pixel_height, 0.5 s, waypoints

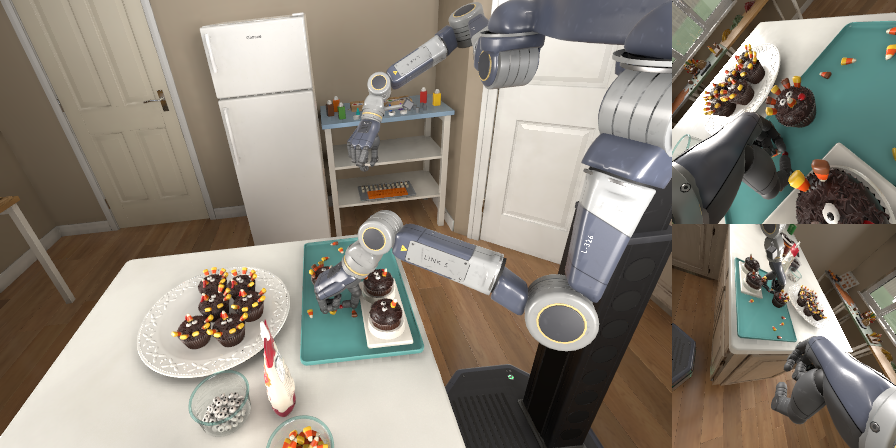R 56 427 1004, 0 100 0, -54 0 -84, 9, tips 18 30 107, 18 64 108, 6 43 74, -10 41 66, -22 39 60. L -45 574 591, 7 100 -2, 97 -7 -21, 0, tips 17 -35 106, 19 -56 108, 6 -44 74, -10 -40 66, -21 -39 60. Base. Camera 575, -5 52 86, 100 10 0

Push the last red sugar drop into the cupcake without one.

R368168148500500500501t500499500i500500501m500500500r500500500l500500500 L339306007500500500499t501498499i501504499m500500496r500500496l500500497 B500500500
